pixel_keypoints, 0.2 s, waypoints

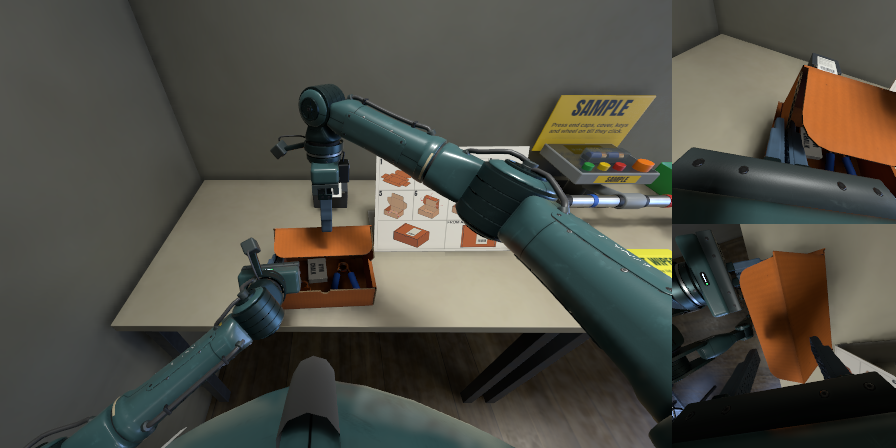R -20 -18 551, 1 84 54, -5 -54 84, 70. L -133 81 611, -7 -27 96, 100 -7 5, 2. Base. Head -4 43. Camera 609, 0 -73 -68

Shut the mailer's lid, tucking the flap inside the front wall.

R487405513490506509489473509 L432589502448552503436553502 B500500500
